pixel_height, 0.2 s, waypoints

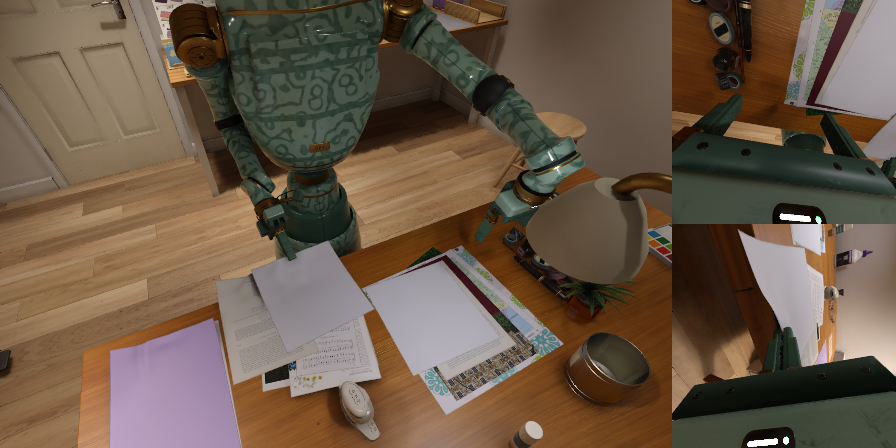R -132 665 582, 44 47 -77, 21 -88 -42, 2. L 355 561 561, -8 98 19, -92 0 -38, 110. Base. Camera 695, -2 69 72, 100 3 0

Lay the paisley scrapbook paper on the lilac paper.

R290254035500500500499 L501227134
